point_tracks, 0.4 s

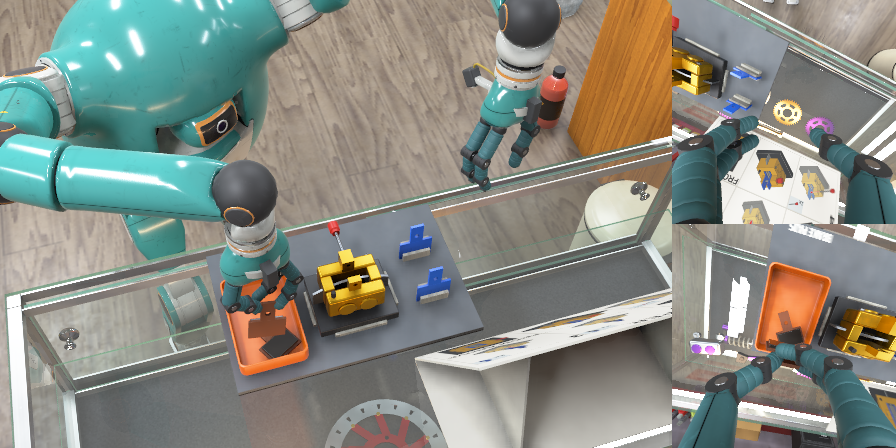R -99 104 1071, 1 59 81, 83 -45 32, 2, tips 0 -9 144, 12 0 141, -12 20 147. L 230 -80 1142, -3 74 67, 78 -40 48, 56, tips 0 37 146, 12 -36 147, -12 -36 147. Camera 1054, -1 -59 -81
0: (252.9, 250.5, 0.974)
1: (253.7, 305.1, 1.068)
2: (267.9, 297.3, 1.075)
3: (0.000, -0.009, 0.144)
4: (0.012, 0.000, 0.141)
5: (-0.012, 0.020, 0.147)
10: (512.0, 95.2, 1.061)
11: (514.9, 157.1, 1.160)
12: (478.3, 176.6, 1.124)
13: (0.000, 0.037, 0.146)
14: (0.012, -0.036, 0.147)
15: (-0.012, -0.036, 0.147)

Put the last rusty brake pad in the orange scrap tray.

0: (252.6, 249.6, 0.980)
1: (254.4, 306.0, 1.071)
2: (267.4, 298.9, 1.078)
3: (0.000, 0.005, 0.137)
4: (0.012, -0.003, 0.139)
5: (-0.012, -0.002, 0.138)
10: (507.7, 101.1, 1.061)
11: (509.9, 163.0, 1.158)
12: (475.4, 181.6, 1.125)
13: (0.000, 0.033, 0.146)
14: (0.012, -0.032, 0.147)
15: (-0.012, -0.032, 0.147)
